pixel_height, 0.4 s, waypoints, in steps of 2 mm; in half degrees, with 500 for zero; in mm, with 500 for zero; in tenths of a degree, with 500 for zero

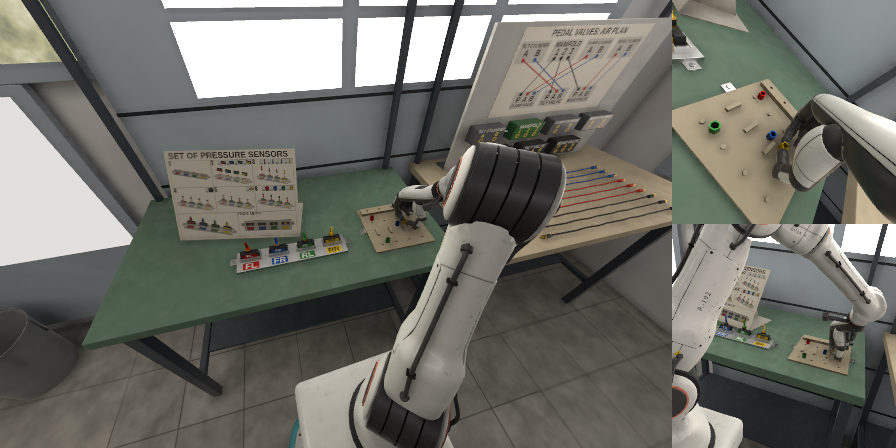R 261 625 650, 0 100 0, -55 0 83, 1, tips 24 50 155, 26 82 157, 9 61 105, -14 57 93, -30 56 84. Base. Camera 1492, 0 70 72, 100 0 0

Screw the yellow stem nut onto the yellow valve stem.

R404222434500500500499t502509496i502492495m500500491r500500493l501501495 B500500500
